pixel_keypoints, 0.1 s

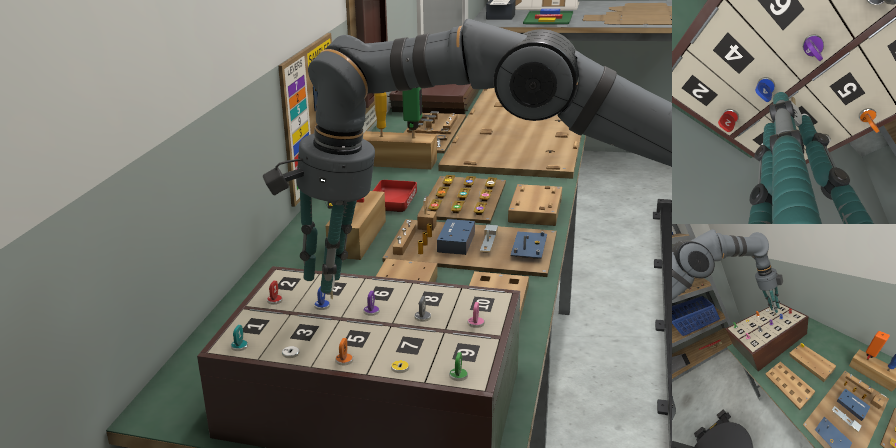R -17 72 1184, -10 88 46, 94 23 -24, 27. Base. Camera 755, -6 -91 -41

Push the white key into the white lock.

R473488461450598462480610463
